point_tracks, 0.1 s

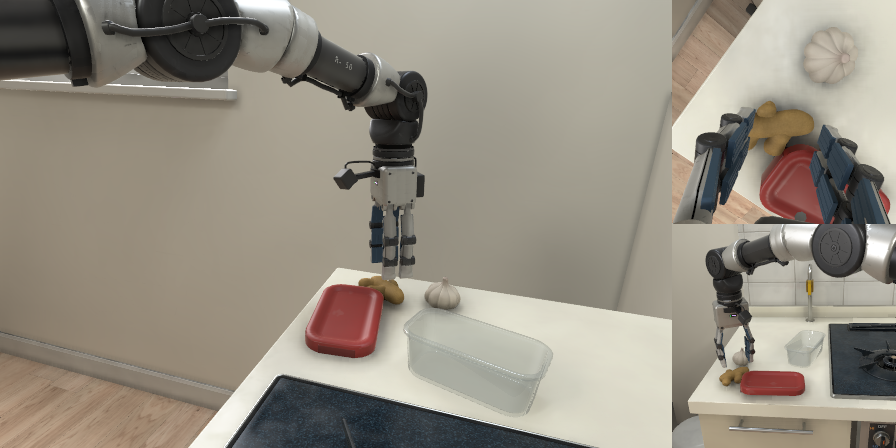R 90 57 718, 1 96 29, 17 28 -94, 61. Camera 327, 4 -96 -28
0: (391.4, 186.5, 0.683)
1: (382.8, 249.4, 0.757)
2: (397.0, 267.1, 0.680)

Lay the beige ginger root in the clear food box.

0: (391.7, 189.5, 0.686)
1: (383.0, 250.2, 0.766)
2: (399.2, 271.2, 0.678)
